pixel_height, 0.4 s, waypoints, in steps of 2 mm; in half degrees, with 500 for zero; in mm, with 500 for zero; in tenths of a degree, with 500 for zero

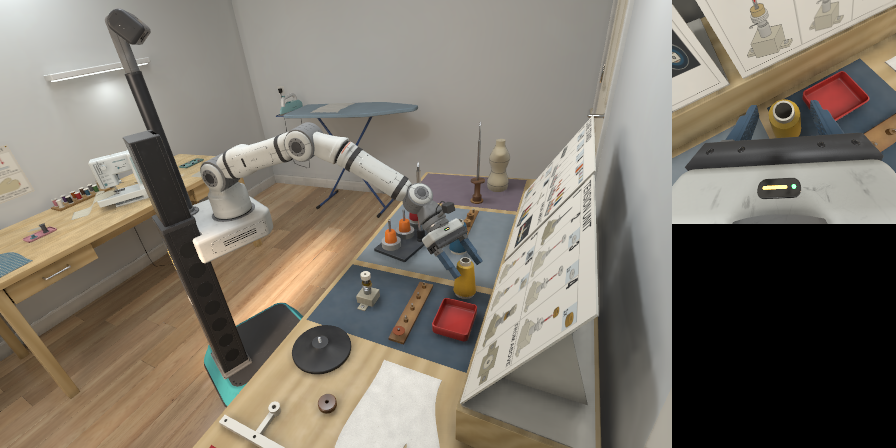R 256 601 772, 42 64 -64, -83 0 -55, 75. Base. Camera 1493, -7 48 87, 99 15 0

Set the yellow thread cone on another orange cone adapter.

R465267443500500500500
